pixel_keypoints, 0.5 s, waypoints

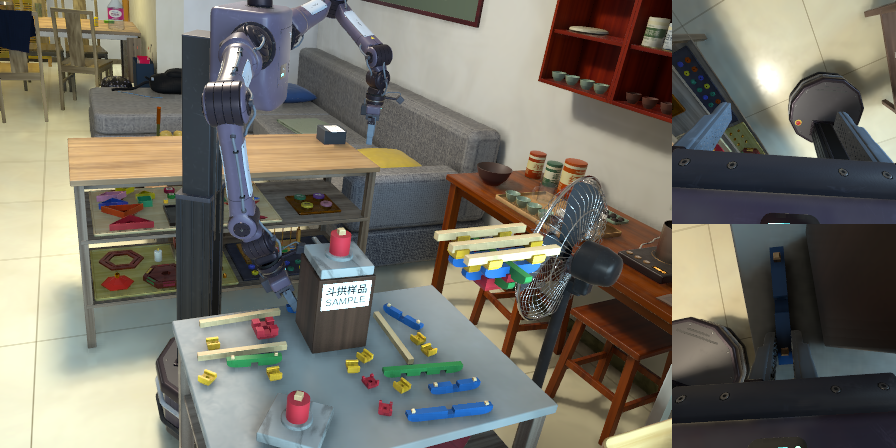R -109 209 1537, 39 78 50, 27 42 -87, 15. L 123 -313 2105, -10 91 41, -12 40 -91, 110. Base. Camera 854, 10 -91 -41

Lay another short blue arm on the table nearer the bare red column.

R438560496457607492459613500 L537319500532376500534362500
